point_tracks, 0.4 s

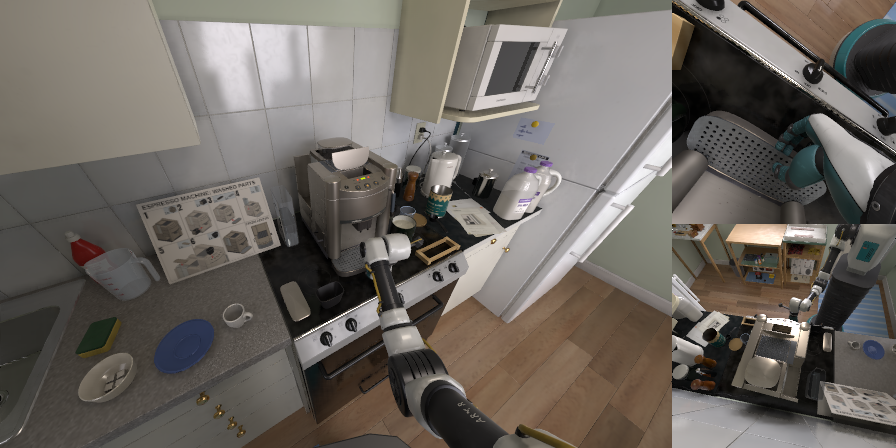R 136 141 838, -34 -11 93, 20 96 18, 18, tips 15 31 124, 24 64 126, 7 63 125, -10 40 66, -21 39 59. Base. Camera 1576, -1 -80 -60
0: (389.5, 270.5, 0.726)
1: (370.5, 256.1, 0.835)
2: (372.2, 265.5, 0.842)
3: (0.015, 0.031, 0.124)
4: (0.024, 0.064, 0.126)
5: (0.007, 0.063, 0.125)
6: (-0.010, 0.040, 0.066)
7: (-0.021, 0.039, 0.059)
base: (0.000, 0.000, 0.000)

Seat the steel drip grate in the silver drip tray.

0: (389.6, 270.7, 0.725)
1: (370.4, 256.3, 0.834)
2: (372.1, 265.3, 0.840)
3: (0.015, 0.030, 0.124)
4: (0.024, 0.061, 0.125)
5: (0.007, 0.062, 0.125)
